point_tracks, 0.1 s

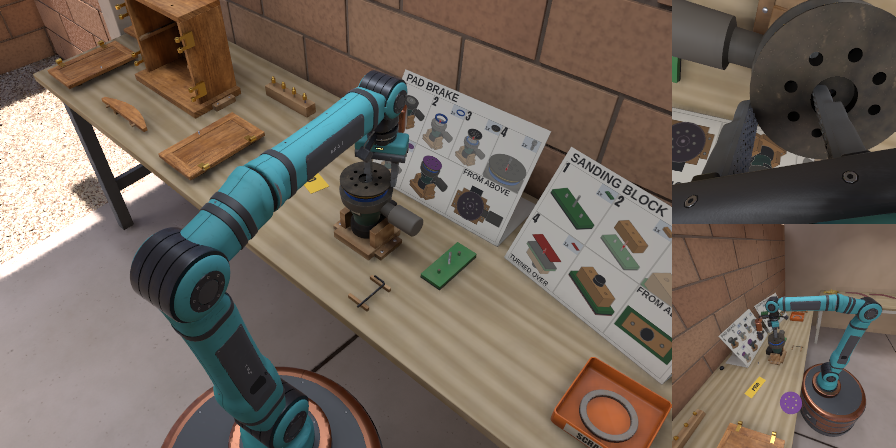R 104 -103 1337, 5 70 71, -96 -15 22, 45. Base. Camera 1084, -5 -70 -71
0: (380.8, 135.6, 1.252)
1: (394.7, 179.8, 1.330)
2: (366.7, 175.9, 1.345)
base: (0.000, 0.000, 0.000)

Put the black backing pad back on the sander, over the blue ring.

0: (380.9, 136.4, 1.253)
1: (398.6, 181.0, 1.330)
2: (363.2, 176.2, 1.348)
